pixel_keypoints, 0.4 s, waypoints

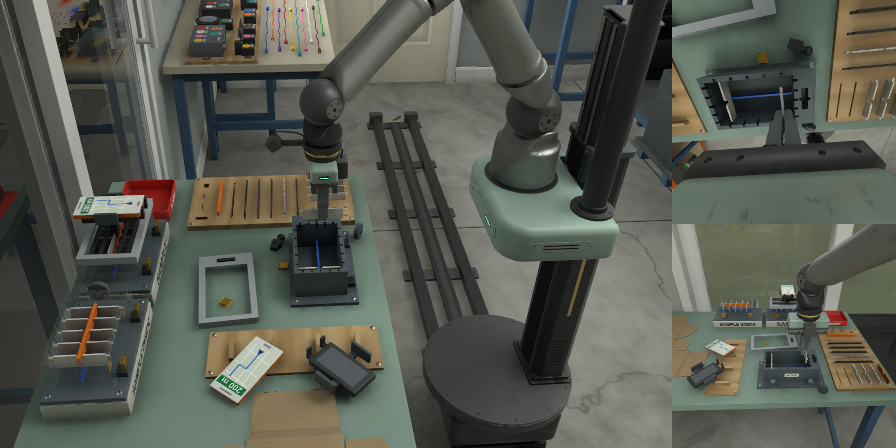R -25 -26 1263, -1 81 59, -8 -59 81, 2. Base. Camera 1674, 1 -81 -58

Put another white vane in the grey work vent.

R483436456483524460483515457
